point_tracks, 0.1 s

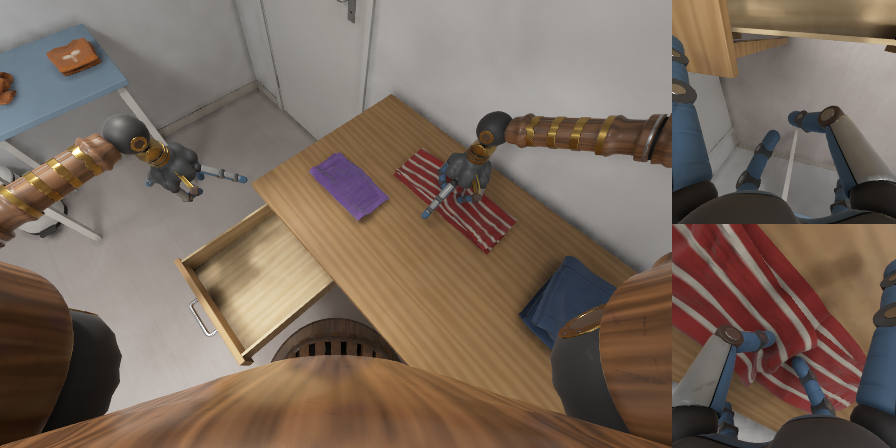R 390 -105 949, 1 45 89, -65 -68 35, 42, tips 0 -31 179, 146 0 158, 0 30 179, -146 0 158. L -420 -124 872, 7 22 97, 1 97 -22, 24, tips 0 22 179, 146 0 158, 0 -22 179, -146 0 157. Base. Head 0 63. Camera 1592, 0 -45 -89
0: (466.8, 169.2, 0.842)
1: (459.6, 197.6, 0.939)
2: (444.9, 185.8, 0.960)
3: (0.000, -0.031, 0.179)
4: (0.146, 0.000, 0.158)
5: (0.000, 0.030, 0.179)
6: (-0.146, 0.000, 0.158)
10: (173.5, 166.0, 0.755)
11: (197.0, 189.3, 0.867)
12: (198.5, 175.6, 0.877)
13: (0.000, 0.022, 0.179)
14: (0.146, 0.000, 0.158)
15: (0.000, -0.022, 0.179)
16: (-0.146, 0.000, 0.157)
base: (0.000, 0.000, 0.000)
head: (0.002, 1.100)

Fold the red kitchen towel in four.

0: (466.9, 169.3, 0.842)
1: (459.6, 197.7, 0.938)
2: (444.9, 185.8, 0.960)
4: (0.146, 0.000, 0.157)
5: (0.000, 0.031, 0.179)
6: (-0.146, 0.000, 0.157)
10: (173.5, 166.0, 0.755)
11: (197.0, 189.3, 0.866)
12: (198.5, 175.6, 0.876)
15: (0.000, -0.023, 0.179)
16: (-0.146, 0.000, 0.158)
head: (0.004, 1.099)
